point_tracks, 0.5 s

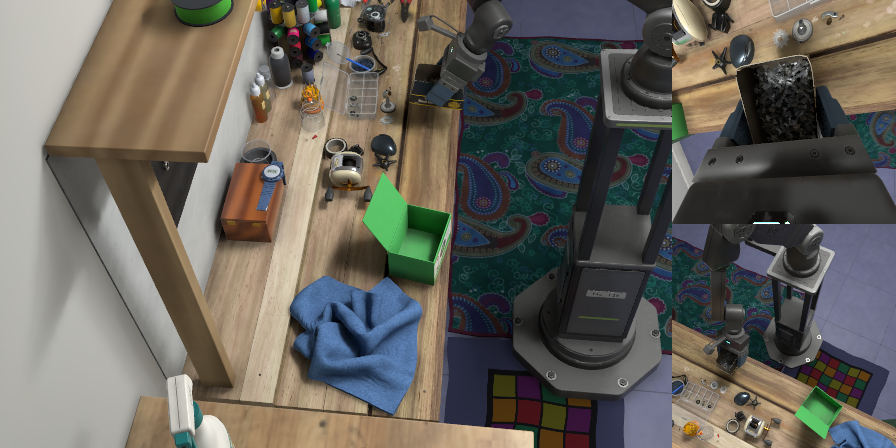R 208 -280 1661, -48 54 69, 19 -70 68, 71. Camera 1254, -9 -61 -79
0: (472.8, 43.9, 1.578)
1: (435.3, 98.5, 1.629)
2: (439.9, 71.9, 1.692)

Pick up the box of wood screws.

0: (468.0, 49.9, 1.516)
1: (441.4, 114.4, 1.548)
2: (433.9, 91.9, 1.616)
